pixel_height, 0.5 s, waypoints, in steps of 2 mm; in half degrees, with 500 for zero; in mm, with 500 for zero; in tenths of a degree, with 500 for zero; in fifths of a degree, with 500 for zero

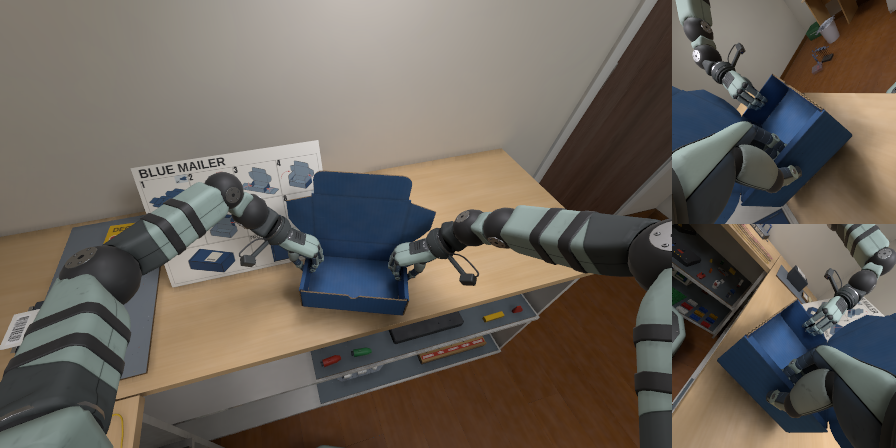R 153 618 381, -5 100 0, -99 -5 12, 5, tips 12 29 104, 17 46 105, 3 46 106, -11 47 102. L -68 616 404, 5 100 -1, -100 5 6, 5, tips 12 -29 104, 18 -47 105, 2 -47 105, -11 -48 102. Base. Head 6 49. Camera 1512, 0 75 66, 100 0 0

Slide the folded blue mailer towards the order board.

R402279437500501500495t502514496i500494498m501493496r501497499 L309271437500501500495t501486495i499506498m501507496r500503499 B500500500
